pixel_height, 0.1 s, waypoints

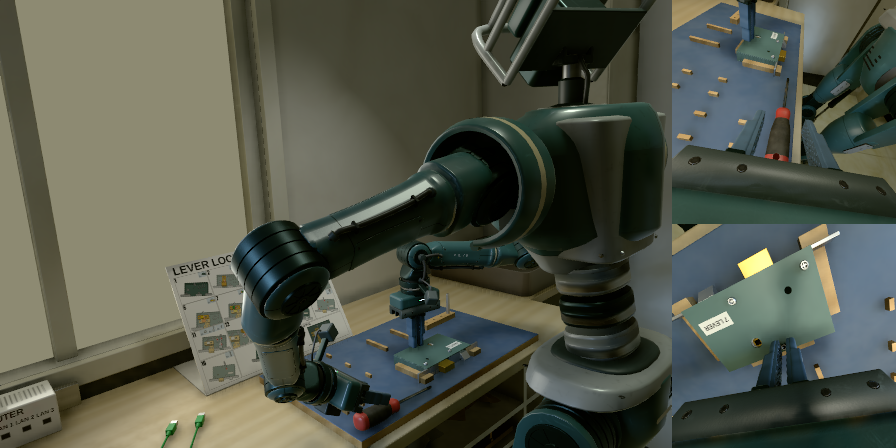R 152 494 1073, -1 100 0, -87 -1 -49, 8. L 33 473 821, 67 49 56, 64 0 -77, 50. Base. Camera 550, -1 19 98, 100 7 0

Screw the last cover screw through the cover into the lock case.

R416340055500534500492 L371392077499500500500 B500500500
